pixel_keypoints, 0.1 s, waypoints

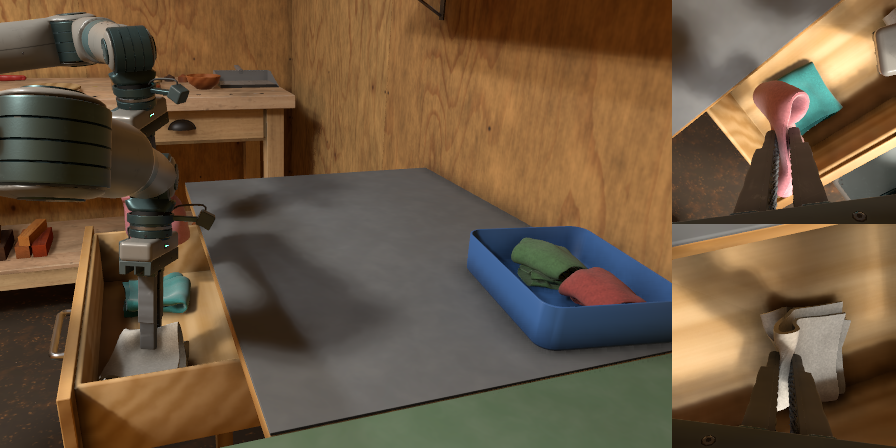R -294 182 914, -4 99 14, -4 13 -99, 11. L -339 -54 1052, -2 89 46, -16 45 -88, 12. Base. Camera 1203, 3 -94 -35

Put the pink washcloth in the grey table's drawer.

R320565507324672501321679507 L306361500312459502318450497 B500500500
